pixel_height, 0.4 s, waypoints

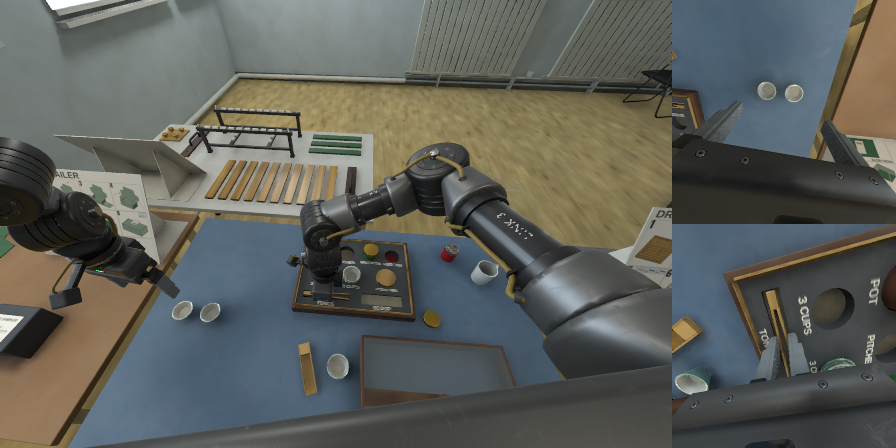R -28 650 296, 0 100 0, 10 0 100, 14. L -396 470 230, 0 100 0, -98 0 20, 110. Base. Camera 693, 0 76 65, 100 0 0

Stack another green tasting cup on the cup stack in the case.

R325292050500500500514 B500500500
